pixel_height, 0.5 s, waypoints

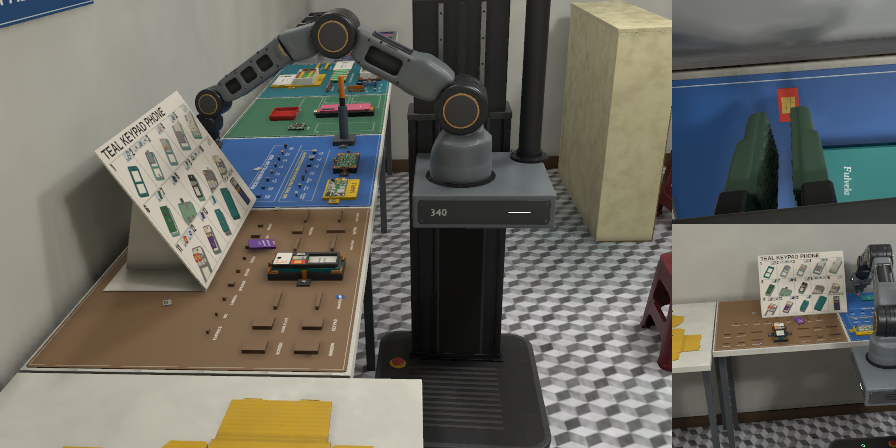R -387 539 1555, -40 91 3, 1 -3 100, 12. Base. Camera 580, -3 41 91, 100 6 0

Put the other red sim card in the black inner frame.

R185171038497509504500 B500500500
